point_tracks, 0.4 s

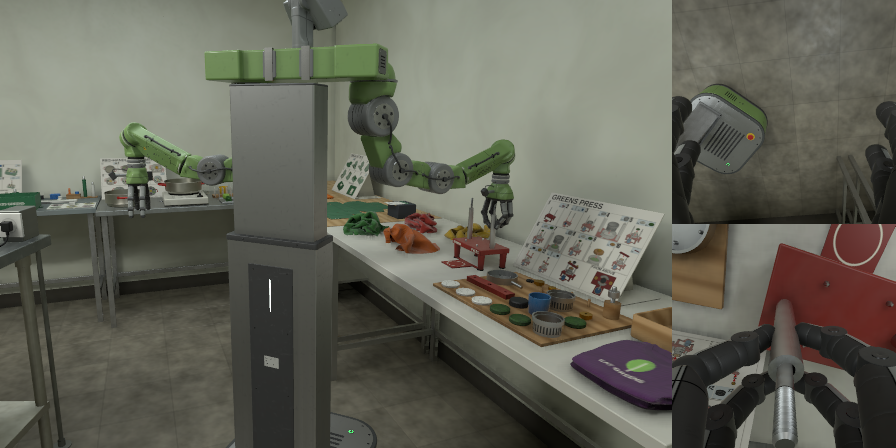R 570 3 1741, -1 98 21, -58 -18 80, 10, tips 18 -12 146, 18 14 146, -18 5 145, -18 -5 145. L -680 -48 1707, -1 98 21, -24 -21 95, 126, tips 18 74 147, 18 -74 147, -18 -74 147, -18 74 147. Base. Camera 530, 1 -98 -22
0: (498.6, 190.2, 1.715)
1: (499.3, 224.6, 1.729)
2: (492.3, 223.0, 1.753)
3: (0.018, -0.012, 0.146)
4: (0.018, 0.014, 0.146)
5: (-0.018, 0.005, 0.145)
6: (-0.018, -0.005, 0.145)
10: (136.5, 174.7, 1.681)
11: (141.8, 205.5, 1.776)
12: (136.1, 213.2, 1.637)
13: (0.018, 0.074, 0.147)
14: (0.018, -0.074, 0.147)
15: (-0.018, -0.074, 0.147)
16: (-0.018, 0.074, 0.147)
base: (0.000, 0.000, 0.000)

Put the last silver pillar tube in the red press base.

0: (498.7, 189.4, 1.715)
1: (499.7, 223.8, 1.728)
2: (492.3, 222.3, 1.753)
3: (0.018, -0.013, 0.146)
4: (0.018, 0.015, 0.146)
5: (-0.018, 0.006, 0.145)
6: (-0.018, -0.006, 0.145)
